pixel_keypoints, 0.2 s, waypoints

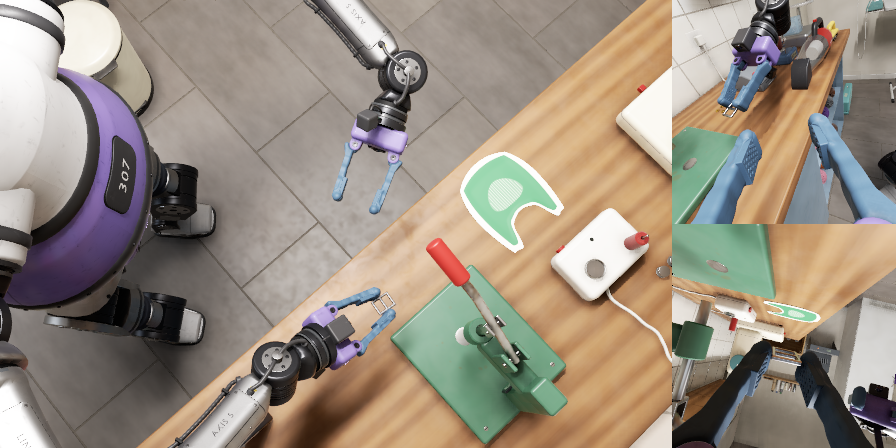R 66 132 1068, 73 -38 57, -57 -80 19, 25. L 35 -41 1080, -34 94 5, -94 -34 8, 46. Camera 1207, 0 -22 -97

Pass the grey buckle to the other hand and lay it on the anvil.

R492659512558636509547605508 L547348502502443502541464502
